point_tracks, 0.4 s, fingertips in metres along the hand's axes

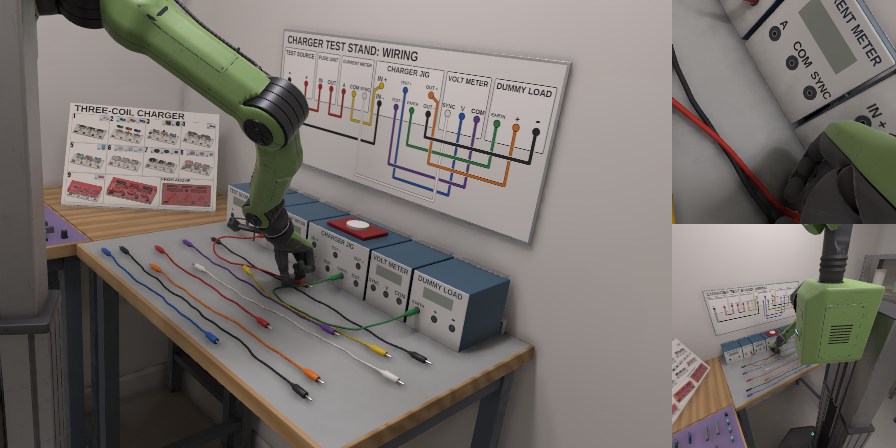R -89 136 1302, 11 98 16, 44 -19 88, 6, tips 16 32 105, 18 62 107, 6 44 74, -10 40 66. Base. Camera 536, 11 -95 -31
0: (287.8, 231.3, 1.283)
1: (291.7, 286.0, 1.290)
2: (297.6, 282.7, 1.313)
3 thumb: (0.016, 0.032, 0.105)
4 index: (0.018, 0.062, 0.107)
5 middle: (0.006, 0.044, 0.074)
6 ring: (-0.010, 0.040, 0.066)
base: (0.000, 0.000, 0.000)

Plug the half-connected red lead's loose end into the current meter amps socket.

0: (287.6, 232.4, 1.285)
1: (291.6, 286.9, 1.292)
2: (297.3, 283.7, 1.314)
3 thumb: (0.019, 0.034, 0.107)
4 index: (0.018, 0.059, 0.108)
